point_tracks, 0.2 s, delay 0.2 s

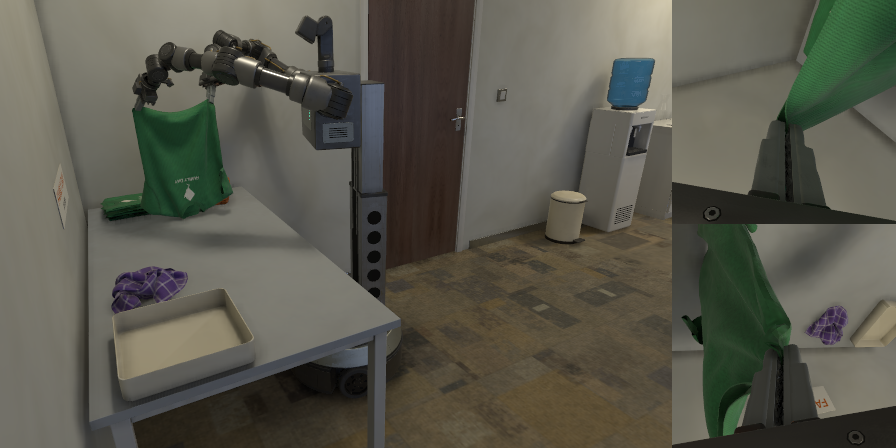R -528 -518 1886, -3 98 -20, 85 -8 -52, 3. L -771 -458 1752, -60 50 63, 38 87 -32, 2. Base. Camera 1454, -2 -93 -36
0: (211.6, 73.6, 1.910)
1: (207.3, 100.2, 1.892)
2: (211.1, 99.1, 1.880)
10: (147.7, 84.3, 1.677)
11: (138.0, 107.7, 1.749)
12: (136.6, 103.4, 1.756)
base: (0.000, 0.000, 0.000)

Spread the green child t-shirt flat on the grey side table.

0: (222.8, 77.0, 1.937)
1: (218.8, 103.3, 1.918)
2: (222.2, 102.2, 1.908)
10: (157.9, 88.1, 1.697)
11: (148.1, 111.1, 1.770)
12: (146.7, 106.7, 1.777)
